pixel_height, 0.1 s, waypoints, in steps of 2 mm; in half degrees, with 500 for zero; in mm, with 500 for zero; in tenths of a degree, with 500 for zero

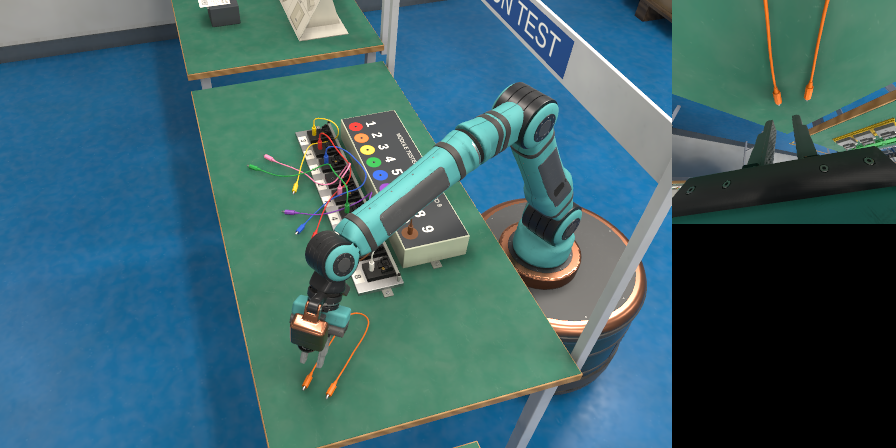R -50 1086 662, -18 85 -50, 95 3 -30, 24. Base. Camera 1962, 0 72 69, 100 0 0

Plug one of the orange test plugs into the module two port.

R309360437497501497500 B500501500
